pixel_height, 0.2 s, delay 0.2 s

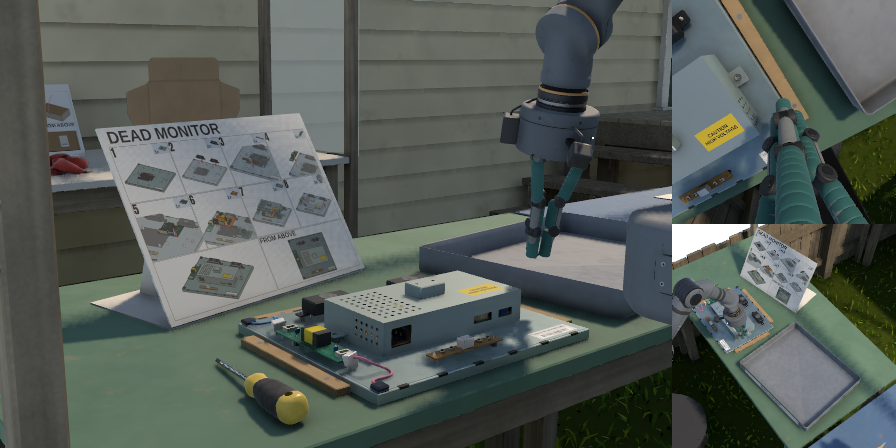R 278 258 1107, -7 98 17, 67 -8 74, 7. Base. Camera 362, 0 20 98, 100 0 0

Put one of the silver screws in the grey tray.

R595243097507492502493
